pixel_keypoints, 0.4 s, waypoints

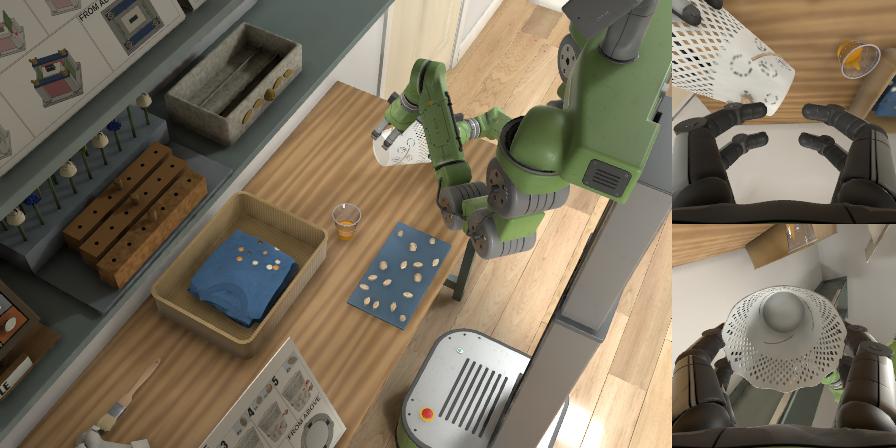R 227 -226 2029, -89 24 -40, 47 47 -75, 112, tips 18 -65 147, 18 63 147, -18 64 147, -18 -62 147. L 133 -229 1911, -30 40 87, -59 63 -50, 34, tips 18 25 131, 18 -25 131, -18 -25 131, -18 25 131. Base. Camera 1606, 3 -62 -78

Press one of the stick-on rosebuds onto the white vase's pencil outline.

R618363499571369499594380499t499528503i501456501m501460501r501537501 L561394499539436500550420498t500500500i500500500m500500500r500500500 B500500500
